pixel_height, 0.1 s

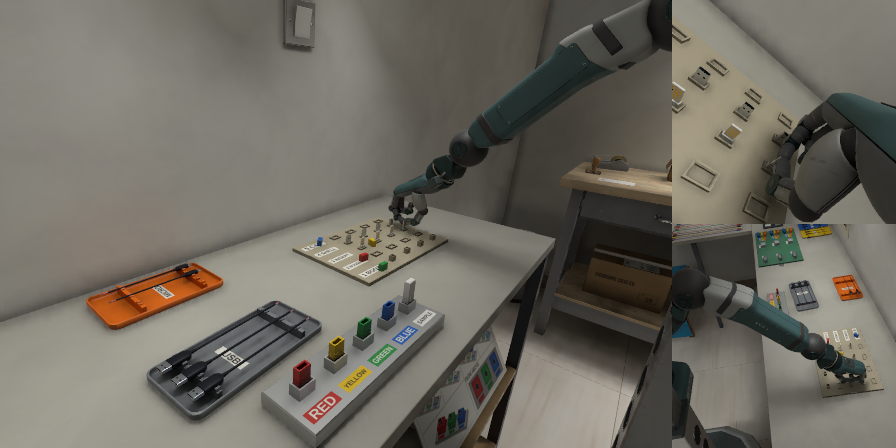R 179 308 849, -3 100 4, -67 -5 74, 0, tips 18 39 106, 19 52 108, 7 44 68. Base. Camera 328, 2 35 94, 100 -5 0

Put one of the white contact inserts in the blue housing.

R404222025t501504498i500496497m500500498 B500500500
